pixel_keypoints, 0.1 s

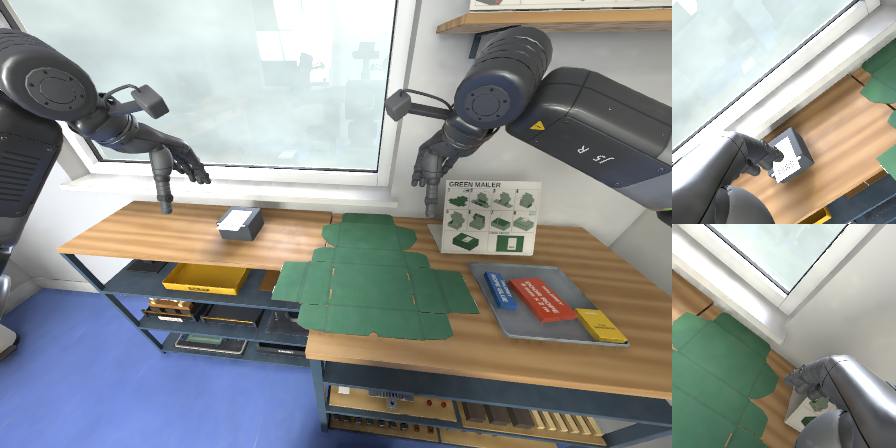R 171 -58 439, 1 80 60, 10 -59 80, 96, tips 15 -12 123, 21 106 124, 4 106 125, -13 107 122, -28 104 102. L -293 -64 441, 1 80 59, -10 59 -80, 96, tips 15 12 123, 21 -106 124, 4 -106 125, -13 -107 122, -28 -104 102. Base. Head 6 31. Camera 535, 0 -80 -60

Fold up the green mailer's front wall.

R606360505597479505583435504 L327352500335472500371430500 B510461510
